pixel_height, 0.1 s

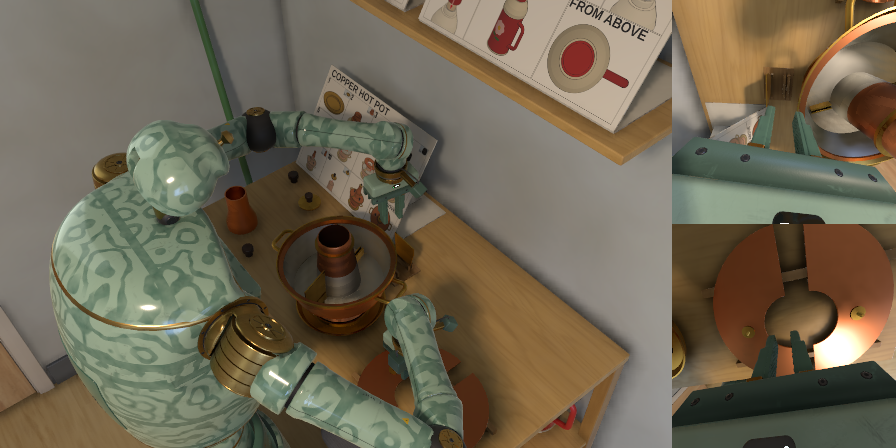R 63 1240 765, 1 100 1, 62 0 -78, 19. L 44 1114 1104, -1 100 -1, -90 -1 -43, 26. Base. Camera 1309, -5 72 70, 100 7 0

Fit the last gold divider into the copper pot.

R410377068 L399221155500487499500 B500500500
